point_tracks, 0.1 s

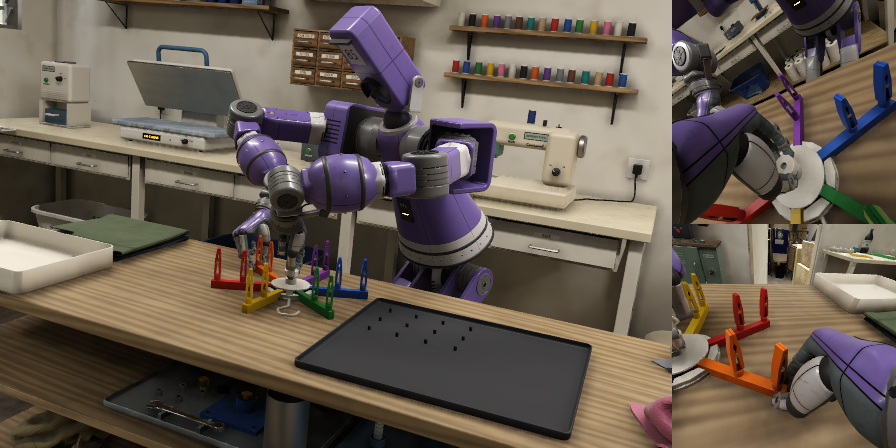R -186 96 1670, 17 97 -17, -83 5 -55, 2, tips 15 34 124, 16 58 125, 6 44 67, -10 36 61. L -94 99 1528, -9 97 22, -7 21 -97, 20, tips 14 -28 124, 24 -62 125, 5 -63 125, -10 -43 56. Base. Camera 489, 9 -97 -22
0: (248.0, 214.4, 1.691)
1: (259.7, 263.6, 1.676)
2: (251.4, 264.3, 1.664)
3: (0.015, 0.034, 0.124)
4: (0.016, 0.058, 0.125)
5: (0.006, 0.044, 0.067)
6: (-0.010, 0.036, 0.061)
10: (295.9, 214.8, 1.502)
11: (290.1, 271.8, 1.509)
12: (292.6, 266.8, 1.548)
13: (0.014, -0.028, 0.124)
14: (0.024, -0.062, 0.125)
15: (0.005, -0.063, 0.125)
16: (-0.010, -0.043, 0.056)
base: (0.000, 0.000, 0.000)

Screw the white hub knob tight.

0: (247.8, 214.4, 1.691)
1: (259.2, 263.6, 1.676)
2: (251.6, 264.3, 1.665)
3: (0.016, 0.049, 0.119)
4: (0.018, 0.044, 0.120)
10: (294.9, 216.5, 1.504)
11: (288.0, 272.2, 1.519)
12: (293.5, 269.6, 1.541)
13: (0.017, -0.061, 0.111)
14: (0.021, -0.044, 0.119)
15: (0.005, -0.047, 0.118)
